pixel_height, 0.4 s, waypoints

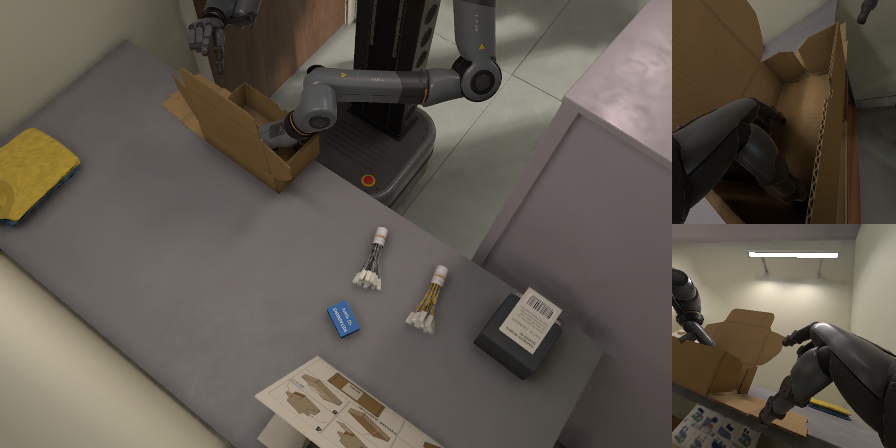R -295 1075 984, 5 34 -94, -23 -91 -34, 71, tips 17 -13 122, 29 105 124, 6 44 75, -13 40 67. L -131 1131 749, -2 100 0, 100 2 3, 70, tips 17 13 121, 29 -102 124, 6 -44 75, -13 -40 67. Base. Camera 1146, 1 89 45, 100 -1 0

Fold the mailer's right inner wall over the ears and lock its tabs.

R209062068500500500499t500500500i500500499m500500500r500500500 L275157002500499499485t501495501i499512502m500500500r500500500 B500500500
